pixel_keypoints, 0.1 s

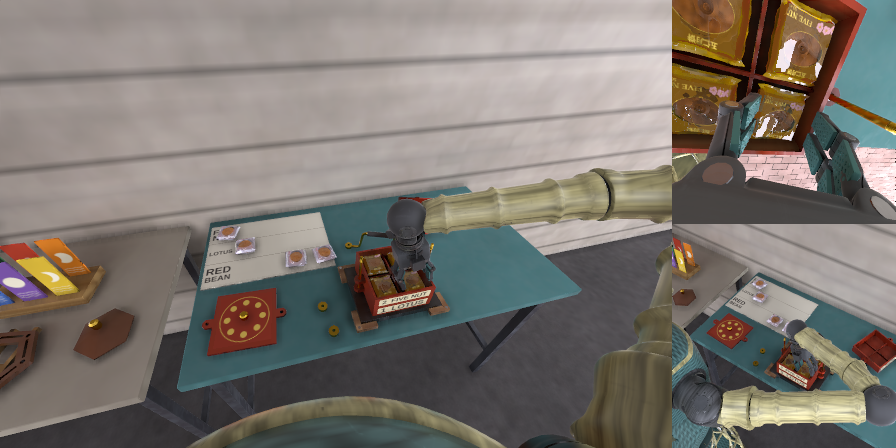R 218 145 720, 27 68 68, 94 -35 -3, 66. Base. Head -10 41. Camera 695, 0 -75 -66

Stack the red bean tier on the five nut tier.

R574533493 B500500500 E501500
